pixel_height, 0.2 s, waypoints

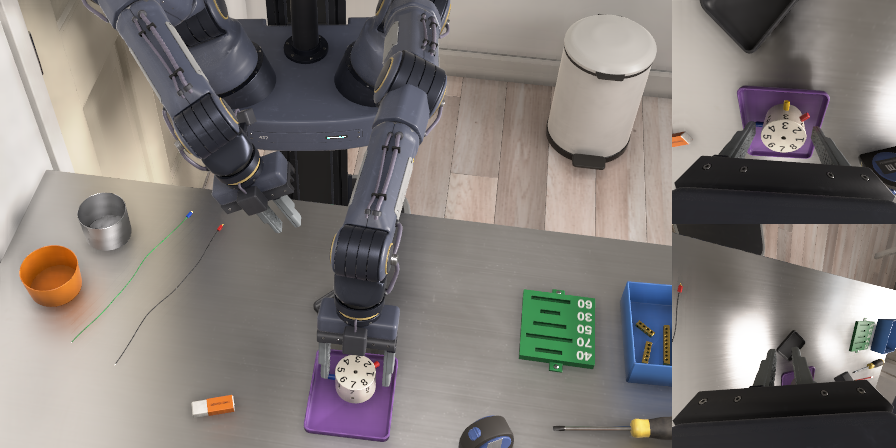R -96 1134 939, 43 90 0, 90 -43 0, 22. L 8 1245 740, -4 97 -24, 99 0 -16, 80. Camera 1284, -1 77 63, 100 2 0

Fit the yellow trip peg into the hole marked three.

R284220150 L355365057500500500500
